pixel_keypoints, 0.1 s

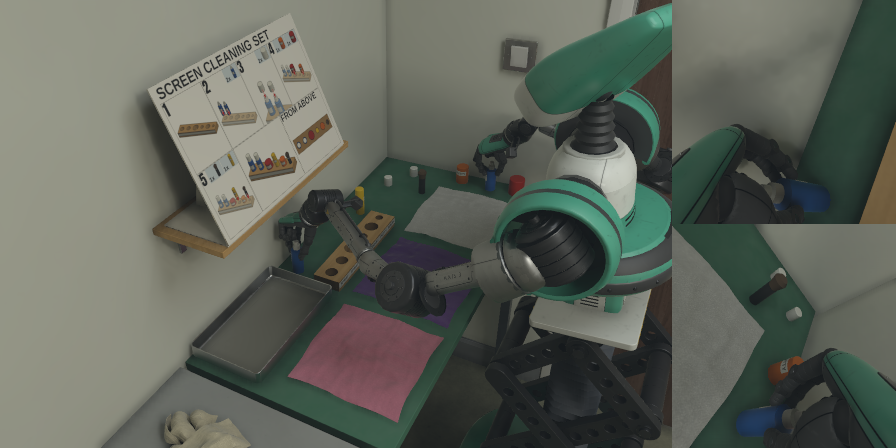R 446 -154 1843, 19 65 73, -87 -24 44, 21, tips 16 28 124, 24 62 125, 6 66 125, -10 41 57, -22 42 51. L -95 67 1596, -17 88 45, 50 47 -73, 22, tips 15 -27 124, 24 -63 125, 6 -65 125, -10 -41 57, -22 -41 52. Base. Camera 1029, -5 -82 -57

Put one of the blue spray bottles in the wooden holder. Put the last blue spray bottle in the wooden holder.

R652367494656415496648413493t502520494i498490496m500490496r499501499l500500499 L468472497464540501458531494t501482495i498509497m500507497r499499499l500500500 B500500500
